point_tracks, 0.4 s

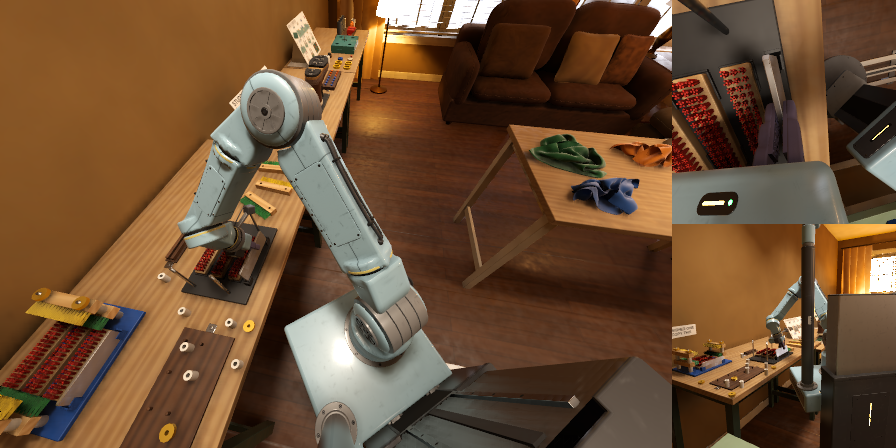R -248 69 683, 26 29 92, 96 2 -28, 5. Camera 1465, 0 -59 -81
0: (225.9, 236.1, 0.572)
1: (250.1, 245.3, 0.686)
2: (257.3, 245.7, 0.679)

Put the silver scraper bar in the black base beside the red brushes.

0: (230.7, 237.3, 0.571)
1: (251.3, 245.9, 0.686)
2: (257.4, 246.6, 0.682)
